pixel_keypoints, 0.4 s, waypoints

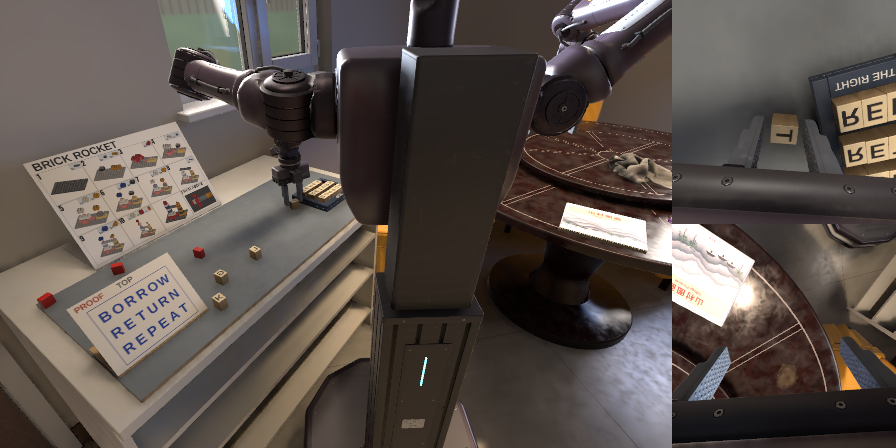R 606 -266 976, 1 85 53, -100 2 -2, 110. L -141 -80 1143, 1 85 53, 82 -31 48, 38. Base. Camera 582, -1 -85 -53

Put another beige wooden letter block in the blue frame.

R728290500 L454413501464460502449467502 B500500500
